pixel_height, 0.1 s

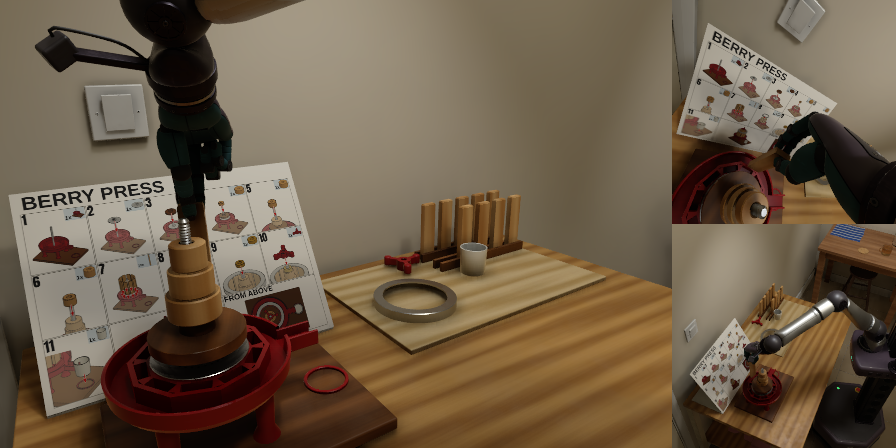R -176 137 543, 0 100 0, -21 0 98, 7, tips 15 35 123, 23 57 125, 6 57 125, -10 43 56, -22 42 51. Base. Camera 402, -1 29 96, 100 3 0

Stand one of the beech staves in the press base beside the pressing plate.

R189217251500500500493t502518494i499492496m500492496r500500500l501499501 B500500500
